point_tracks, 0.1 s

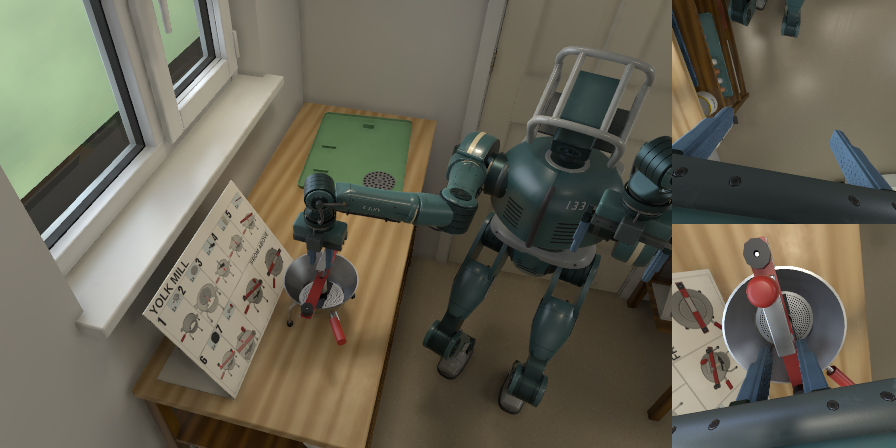R -35 85 1163, -1 71 70, 95 23 -23, 29. L 482 60 882, 0 72 69, 82 39 -41, 110. Base. Camera 1054, 0 -72 -69
0: (319.1, 222.5, 1.079)
1: (310.1, 257.1, 1.169)
2: (329.9, 262.3, 1.158)
10: (639.2, 206.5, 0.799)
11: (650.4, 273.7, 0.856)
12: (572.6, 242.3, 0.909)
base: (0.000, 0.000, 0.000)

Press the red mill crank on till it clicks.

0: (319.1, 222.6, 1.080)
1: (315.9, 258.8, 1.166)
2: (324.0, 260.9, 1.161)
10: (639.2, 206.5, 0.799)
11: (650.4, 273.7, 0.856)
12: (572.6, 242.4, 0.909)
